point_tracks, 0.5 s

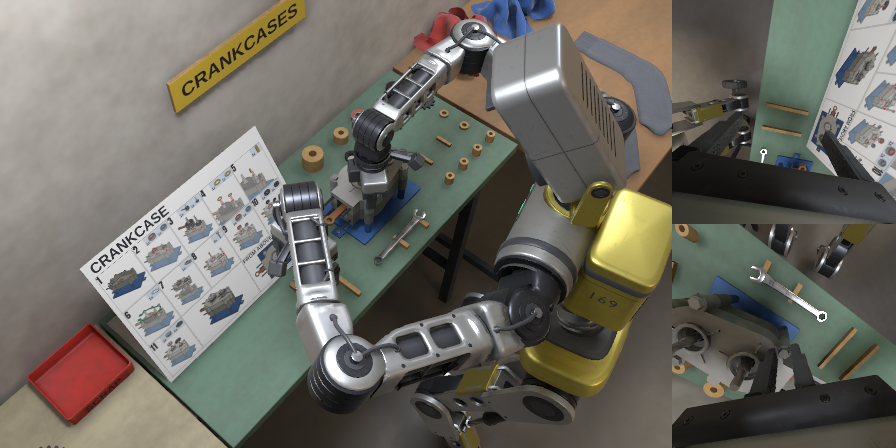R 69 -53 1429, 1 56 83, 10 83 -55, 20. L -53 83 1259, 0 56 83, -75 -54 37, 110. Base. Camera 1282, 0 -56 -83
0: (370.9, 160.1, 1.329)
1: (367.6, 189.3, 1.440)
2: (370.0, 205.1, 1.418)
10: (302.5, 232.5, 1.159)
11: (279.0, 248.9, 1.283)
12: (332.6, 290.0, 1.235)
base: (0.000, 0.000, 0.000)

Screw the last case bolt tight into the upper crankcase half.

0: (370.8, 160.1, 1.329)
1: (368.1, 191.9, 1.436)
2: (369.3, 202.6, 1.421)
